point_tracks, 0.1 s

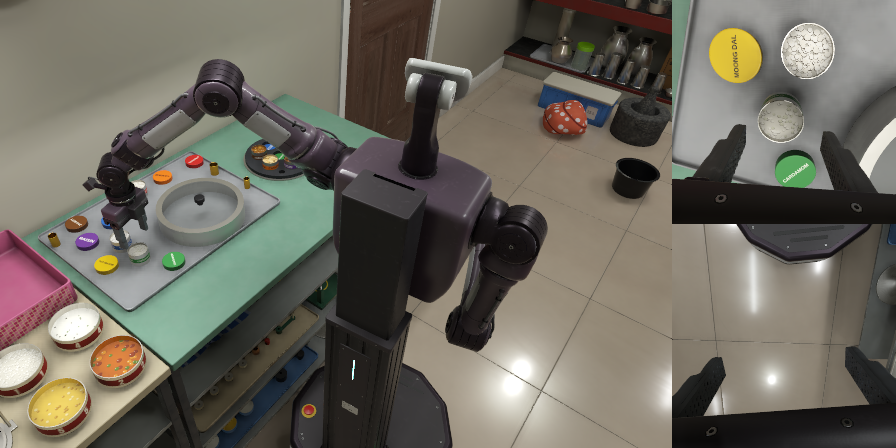R 389 106 1572, -3 74 67, -86 -36 36, 110. L -527 28 1372, -3 74 67, 39 -61 69, 68. Base. Camera 1851, 3 -74 -67
0: (473.5, 229.0, 1.492)
1: (486.1, 267.0, 1.549)
2: (444.8, 250.3, 1.596)
10: (121.9, 198.1, 1.291)
11: (143.7, 223.6, 1.402)
12: (121.5, 244.5, 1.341)
base: (0.000, 0.000, 0.000)

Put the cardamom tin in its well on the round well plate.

0: (473.4, 229.0, 1.492)
1: (486.0, 267.0, 1.549)
2: (444.7, 250.3, 1.596)
10: (122.3, 203.2, 1.296)
11: (144.0, 228.2, 1.407)
12: (121.9, 249.3, 1.346)
